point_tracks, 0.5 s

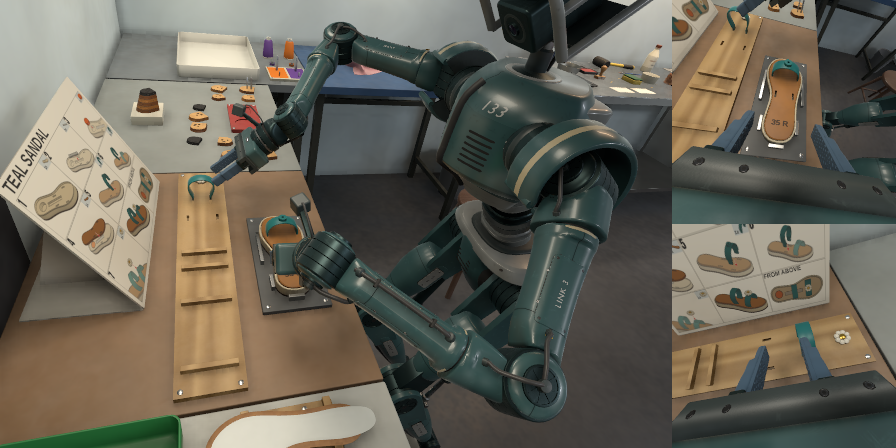R -271 -115 961, -82 54 16, -26 -62 74, 44. L -65 57 752, -25 5 97, 97 -2 25, 80. Base. Camera 1443, 14 -79 -60
0: (258.1, 142.7, 0.942)
1: (217.2, 180.4, 0.937)
2: (215.7, 165.6, 0.985)
10: (312.0, 256.9, 0.636)
11: (325.9, 253.6, 0.764)
12: (270.6, 256.1, 0.739)
base: (0.000, 0.000, 0.000)

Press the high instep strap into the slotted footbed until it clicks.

0: (244.3, 138.3, 0.964)
1: (204.3, 175.1, 0.959)
2: (203.7, 161.0, 1.007)
10: (311.9, 257.1, 0.636)
11: (325.8, 253.8, 0.764)
12: (270.5, 256.2, 0.739)
